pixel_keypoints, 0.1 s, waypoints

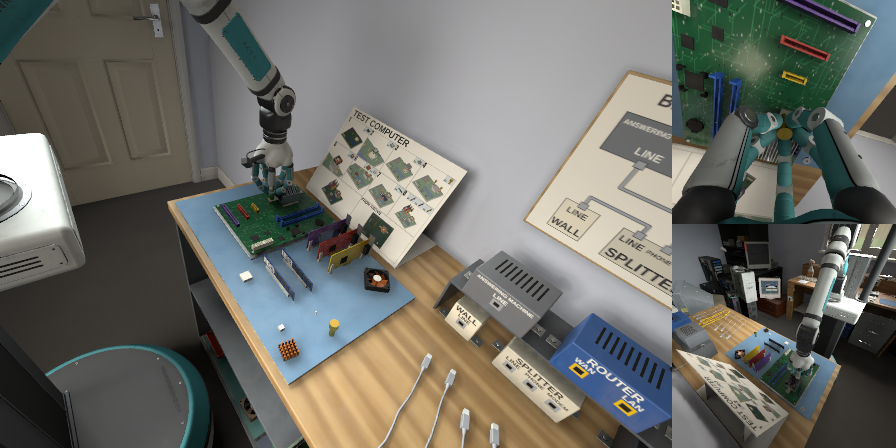R -180 -102 884, -16 76 62, -6 -64 77, 18, tips 0 -17 145, 16 -6 146, 10 14 145, -9 15 146, -17 -5 146. Base. Camera 581, 17 -76 -62

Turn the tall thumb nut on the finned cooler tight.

R438388500437450505435441495t500500500i499501500m500499499r500500500l500500500 B500500500
